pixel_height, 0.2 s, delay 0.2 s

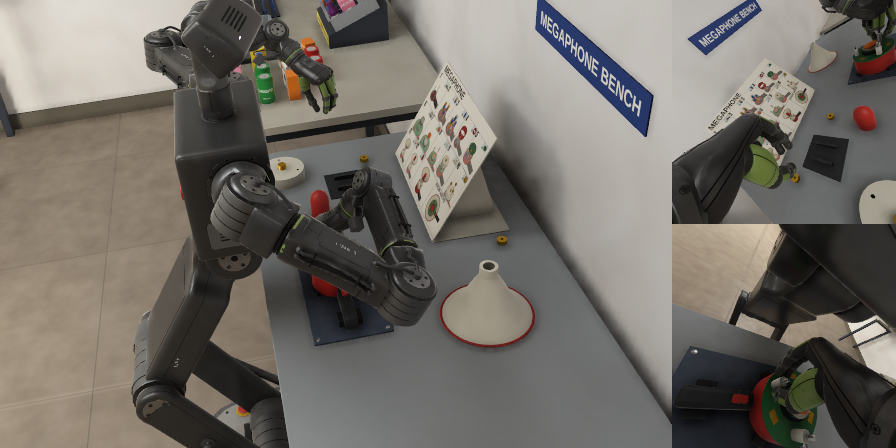R -108 1066 1313, -1 100 -1, -99 -1 17, 16, tips 15 30 124, 24 60 125, 6 63 125, -10 43 56, -22 41 52. L -119 963 1830, 17 98 -12, -80 21 56, 19, tips 15 -30 124, 24 -64 125, 7 -64 125, -10 -40 66, -21 -39 59. Base. Camera 1163, -5 59 80, 100 8 0

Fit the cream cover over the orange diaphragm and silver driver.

R326258107500500500503t501500500i500504500m500502500r500497508l501498507 L321106201500500500499t500500500m500500500r500500500l500500500 B500500500
